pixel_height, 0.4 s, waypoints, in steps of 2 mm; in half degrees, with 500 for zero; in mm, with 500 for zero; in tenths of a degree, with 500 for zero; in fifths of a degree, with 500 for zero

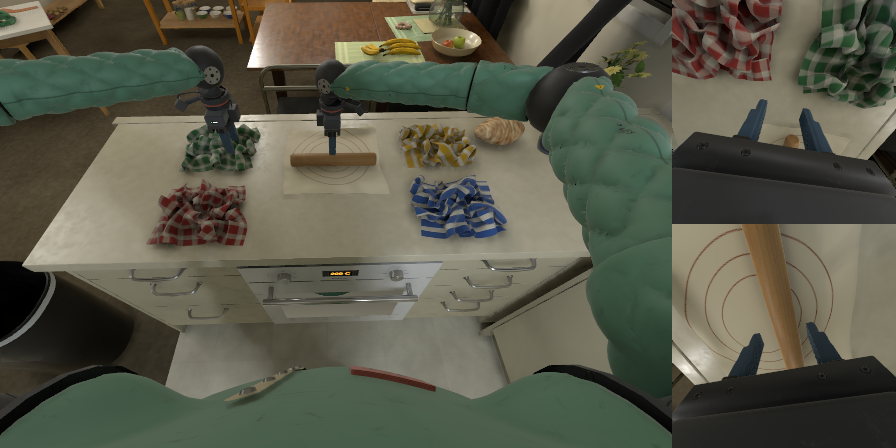R -11 578 713, 0 100 0, 2 0 -100, 61. L -300 520 646, 0 100 0, -2 0 100, 46. Base. Head 0 55. Camera 1581, 0 82 57, 100 0 0

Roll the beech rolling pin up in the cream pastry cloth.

R335146501500500500493 L237145527500500500496 B500500499
